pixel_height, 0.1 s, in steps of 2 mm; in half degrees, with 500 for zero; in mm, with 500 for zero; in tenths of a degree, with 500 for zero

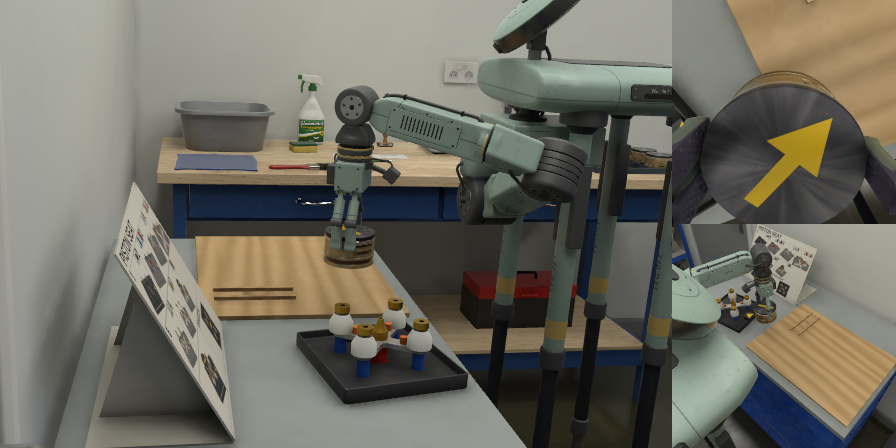R 46 408 1471, 0 100 1, 24 -1 97, 93. Base. Camera 1415, 1 25 97, 100 -5 0

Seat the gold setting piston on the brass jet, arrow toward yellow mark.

R356243505499508499490 B500500500
